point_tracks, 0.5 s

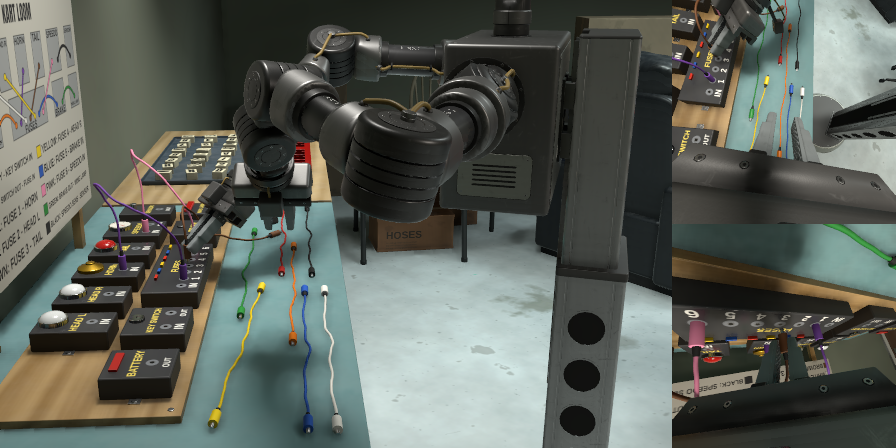R -259 37 1405, -61 76 -21, 57 24 -79, 12. L -88 -5 1207, 4 54 84, 100 1 -5, 23. Base. Camera 536, -1 -95 -30
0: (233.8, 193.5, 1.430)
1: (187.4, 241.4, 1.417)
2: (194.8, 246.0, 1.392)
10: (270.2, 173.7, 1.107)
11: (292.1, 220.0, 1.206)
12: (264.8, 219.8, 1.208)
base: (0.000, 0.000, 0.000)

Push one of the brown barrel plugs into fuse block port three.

0: (234.7, 205.6, 1.438)
1: (189.7, 254.1, 1.420)
2: (194.5, 257.1, 1.404)
10: (270.1, 173.8, 1.107)
11: (292.0, 220.1, 1.206)
12: (264.6, 219.8, 1.208)
